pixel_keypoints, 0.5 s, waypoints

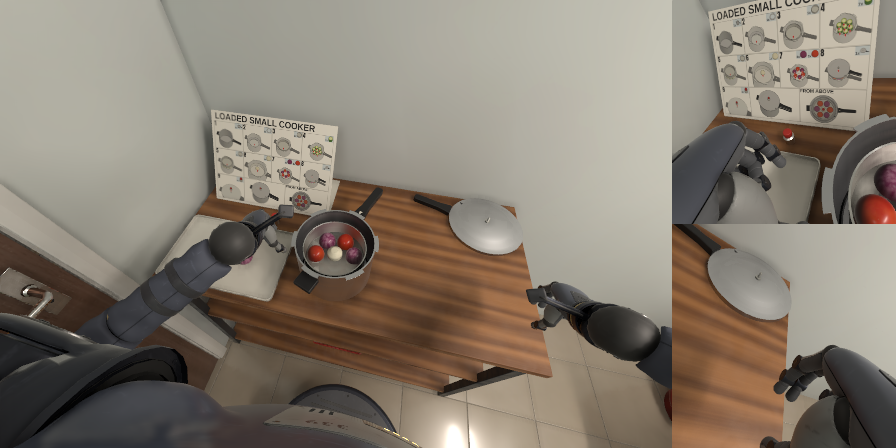R 451 198 596, 0 61 79, 51 -68 53, 42, tips 14 18 124, 24 75 126, 7 76 125, -10 40 66, -21 39 59. L -147 33 671, 31 44 85, 43 73 -53, 38, tips 15 -10 124, 15 -83 125, 6 -43 74, -10 -41 66, -22 -39 59. Base. Camera 727, 0 -61 -80

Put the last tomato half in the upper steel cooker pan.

R737597500698647503701615497t500500500i500500500m500499500r500500500l500500500 L343516549382544566367528545t500500500i500500500m500500500r500500499l500500500 B500500500
